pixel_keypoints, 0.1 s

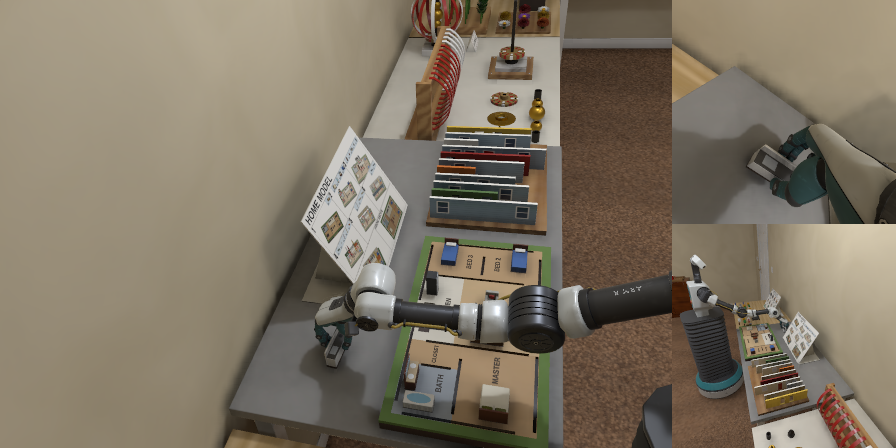R 1 268 1341, 12 77 62, -93 -14 35, 22, tips 15 27 125, 24 63 126, 6 64 126, -10 41 66, -22 39 59. Base. Camera 1078, -12 -77 -62

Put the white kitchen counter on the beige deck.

R493621500505677502494673498t500510497i499496499m500496498r500500500l501500499 B500500500
